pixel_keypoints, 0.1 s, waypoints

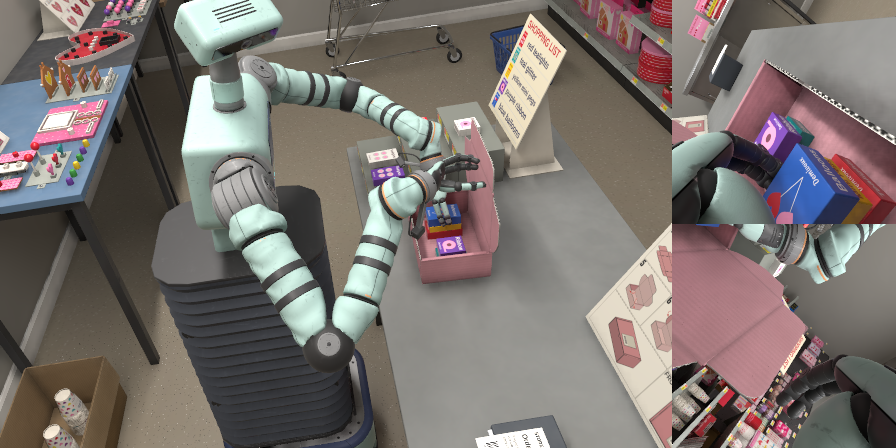R 278 -98 1211, 100 -3 1, -2 -64 77, 54, tips 12 6 105, 18 72 106, 3 72 106. L 266 -23 1523, 33 73 60, -4 -63 78, 46, tips 13 -10 105, 18 -68 105, 3 -69 106. Base. Camera 1832, -12 -77 -63

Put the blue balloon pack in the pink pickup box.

R579424503644431496636397501t500501500i500500500m500500500 L594429500604476496607494503t501482498i500510499m500507499 B501501500
